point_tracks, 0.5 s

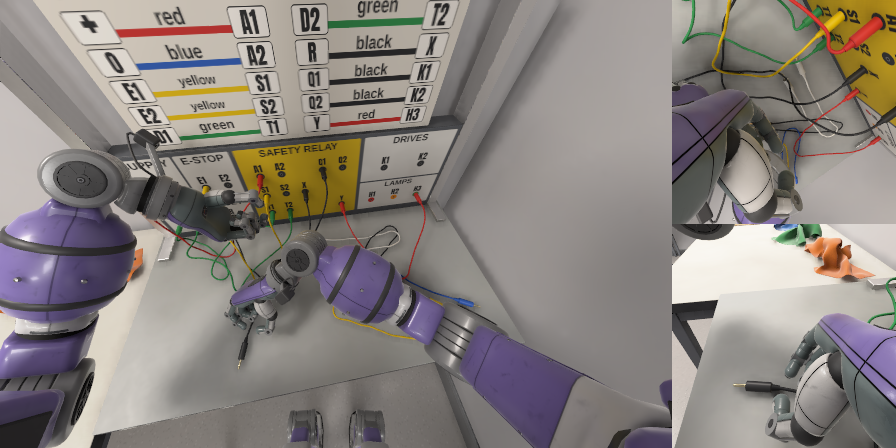R -175 224 468, -8 95 32, -97 -14 18, 11, tips 17 29 107, 17 65 107, 7 43 74, -10 40 66. L -121 -23 399, 99 -7 14, 8 -57 -81, 11, tips 17 -28 107, 17 -66 108, 7 -43 74, -10 -40 66. Base. Head 0 52. Camera 1363, 0 -62 -79
0: (248.8, 280.8, 0.430)
1: (258.0, 332.0, 0.465)
2: (244.7, 328.7, 0.471)
3: (0.017, 0.029, 0.107)
4: (0.017, 0.065, 0.107)
5: (0.007, 0.043, 0.074)
6: (-0.010, 0.040, 0.066)
10: (194.5, 214.4, 0.382)
11: (265.6, 204.6, 0.386)
12: (268.5, 215.5, 0.412)
13: (0.017, -0.028, 0.107)
14: (0.017, -0.066, 0.108)
15: (0.007, -0.043, 0.074)
16: (-0.010, -0.040, 0.066)
base: (0.000, 0.000, 0.000)
head: (-0.001, 0.908)

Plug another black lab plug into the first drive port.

0: (240.4, 282.9, 0.427)
1: (251.8, 332.4, 0.467)
2: (237.6, 330.1, 0.470)
3: (0.018, 0.028, 0.107)
4: (0.018, 0.066, 0.108)
10: (188.6, 214.6, 0.382)
11: (259.4, 205.5, 0.385)
12: (262.9, 216.4, 0.410)
14: (0.017, -0.067, 0.108)
16: (-0.010, -0.040, 0.065)
